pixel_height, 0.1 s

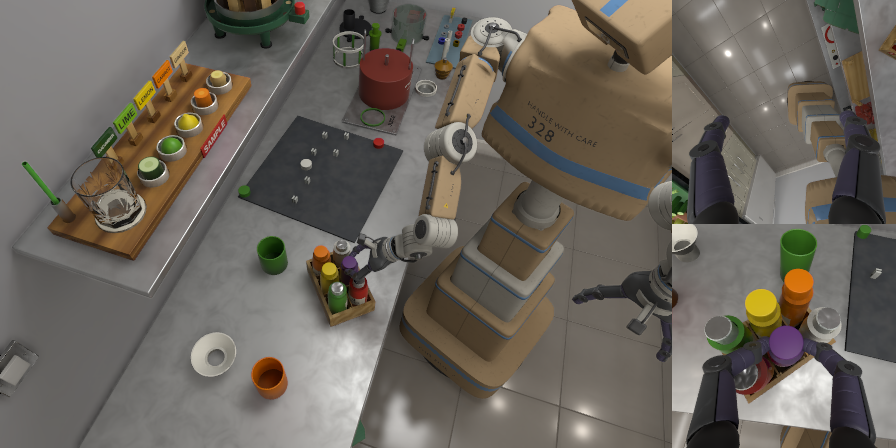R 27 1118 631, -64 75 17, 24 -1 97, 31, tips 0 -22 145, 0 26 146. L 473 773 314, 0 100 0, -72 0 69, 126, tips 0 75 146, 0 -74 147. Base. Camera 1260, -1 83 56, 100 1 0

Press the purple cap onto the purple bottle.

R350263143500500498485t500524490i500463483 L619325487500500500500 B500500500
